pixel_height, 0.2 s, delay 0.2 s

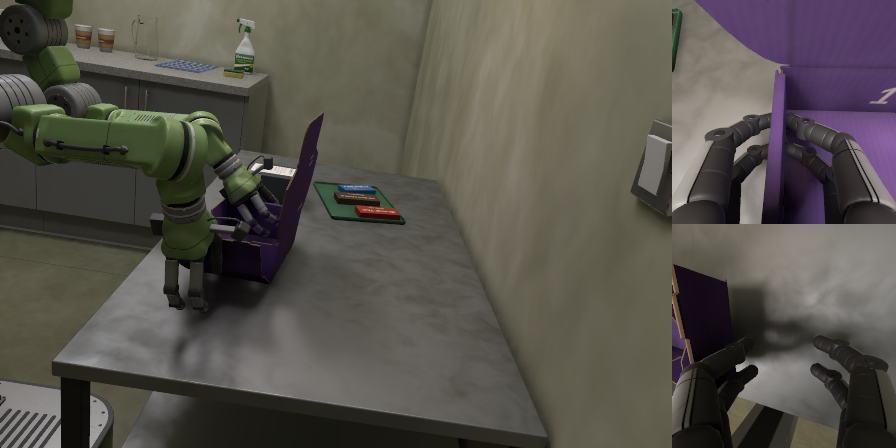R -153 434 850, 11 93 36, -6 37 -93, 65, tips 18 -40 147, 18 41 146, -18 40 147, -18 -40 146. L -68 467 1233, 69 72 -6, -9 1 -100, 5, tips 19 7 144, 18 -14 144, -18 -14 144, -18 8 141. Base. Camera 496, 5 34 94, 99 -15 0

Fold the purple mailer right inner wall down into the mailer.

R212245100502500500499i500500500m500500500r500500500 L273228025499500498496t500492497i500510495m500507497r500497499 B500500500
